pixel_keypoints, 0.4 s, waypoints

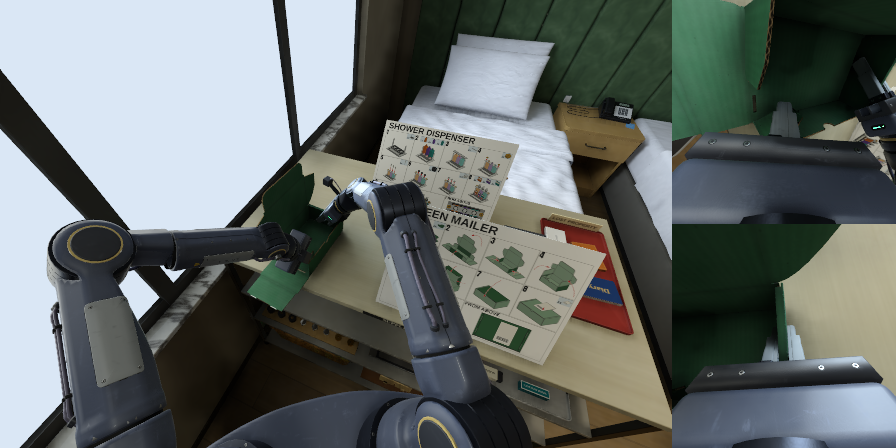R -52 -21 980, -56 31 77, 48 -63 61, 9. L -88 103 848, 28 28 92, 42 -90 15, 0. Base. Head -12 47. Camera 727, 0 -68 -73

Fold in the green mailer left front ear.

R504471501483492504485487497 L447522441468530449465538450 B500500500
